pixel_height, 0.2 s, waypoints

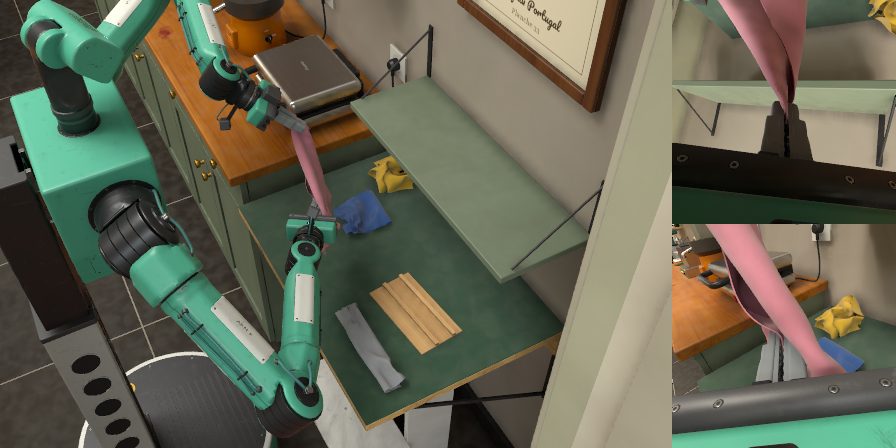R -105 1279 1292, 15 10 98, 99 0 -15, 2. L -138 1092 1351, 79 62 -5, 6 1 100, 2. Base. Camera 1504, -4 72 69, 100 5 0

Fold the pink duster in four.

R320204227496483500498 L298126407499510498498
